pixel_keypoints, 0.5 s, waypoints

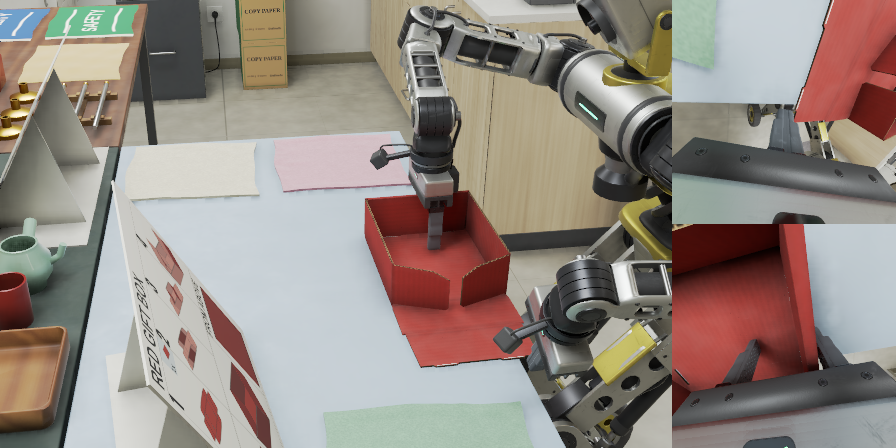R 156 11 1492, 1 87 49, -16 -48 86, 70. L 273 186 1192, -8 53 85, -16 -85 51, 0. Base. Camera 739, -1 -88 -48

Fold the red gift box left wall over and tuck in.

R593412500597527500583489500 L723657509695703508699723509 B500500500
